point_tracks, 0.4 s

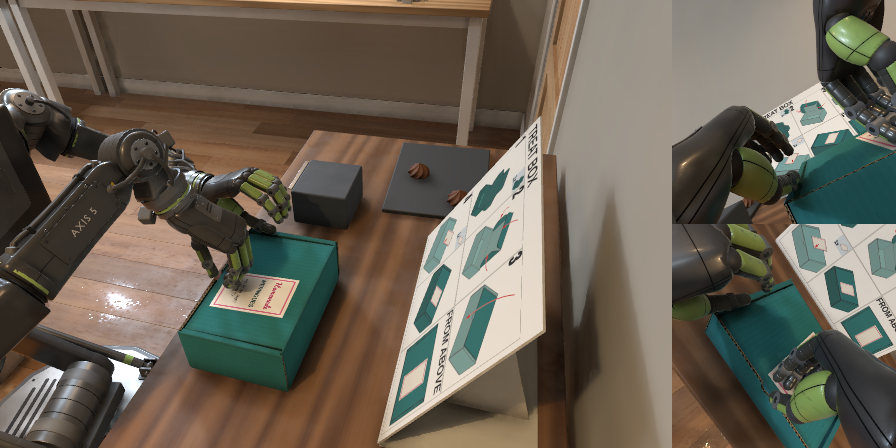R -174 70 799, -10 82 57, 99 4 12, 9, tips 15 35 124, 21 60 126, 4 58 125, -12 59 122, -27 61 109. L -104 -4 872, 78 62 -2, -45 60 66, 18, tips 15 -31 124, 21 -64 126, 4 -64 125, -13 -65 121, -28 -66 109. Base. Camera 636, -5 -78 -62
0: (218.5, 202.7, 0.731)
1: (210.9, 268.6, 0.797)
2: (230.0, 269.1, 0.801)
3: (0.015, 0.035, 0.124)
4: (0.021, 0.060, 0.126)
5: (0.004, 0.058, 0.125)
6: (-0.012, 0.059, 0.122)
7: (-0.027, 0.061, 0.109)
10: (215.8, 175.8, 0.875)
11: (267.9, 227.4, 0.884)
12: (276.5, 213.6, 0.859)
13: (0.015, -0.031, 0.124)
14: (0.021, -0.064, 0.126)
15: (0.004, -0.064, 0.125)
16: (-0.013, -0.065, 0.121)
17: (-0.028, -0.066, 0.109)
base: (0.000, 0.000, 0.000)

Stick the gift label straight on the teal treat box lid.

0: (218.5, 199.0, 0.728)
1: (210.4, 265.6, 0.794)
2: (229.2, 266.2, 0.798)
4: (0.021, 0.058, 0.125)
5: (0.004, 0.058, 0.126)
7: (-0.027, 0.061, 0.110)
10: (217.6, 180.0, 0.879)
11: (266.1, 236.3, 0.899)
12: (281.3, 213.4, 0.856)
13: (0.011, -0.003, 0.125)
15: (0.004, -0.063, 0.126)
16: (-0.013, -0.064, 0.121)
